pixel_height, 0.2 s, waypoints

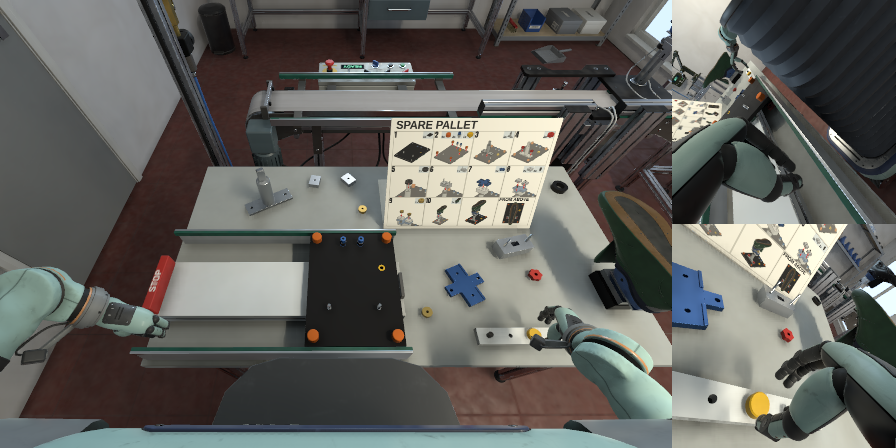R 447 659 176, 0 100 0, 50 0 87, 41, tips 12 13 104, 20 67 106, 5 67 105. L -346 593 151, 0 100 0, -100 0 -1, 0, tips 12 -31 104, 13 -48 106, 6 -36 62. Base. Head 0 54. Camera 718, 0 82 57, 100 0 0

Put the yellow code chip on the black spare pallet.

R537332038500500500499t500501500i500500500m500500500 L155333125500500500500t500501501i500500500 B500500500
